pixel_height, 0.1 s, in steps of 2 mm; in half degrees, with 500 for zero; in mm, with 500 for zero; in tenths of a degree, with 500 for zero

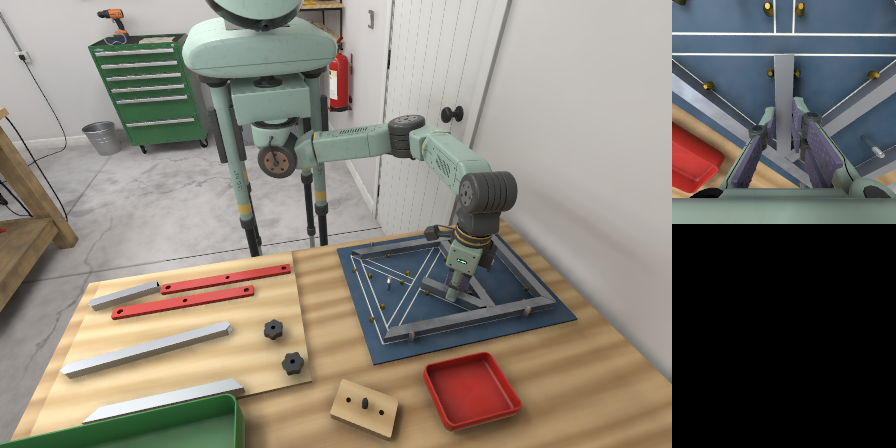R 244 540 444, 0 100 0, 54 0 84, 19. Base. Camera 1428, -1 63 78, 100 2 0

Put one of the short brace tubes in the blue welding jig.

R453290442500500500481 B500500500
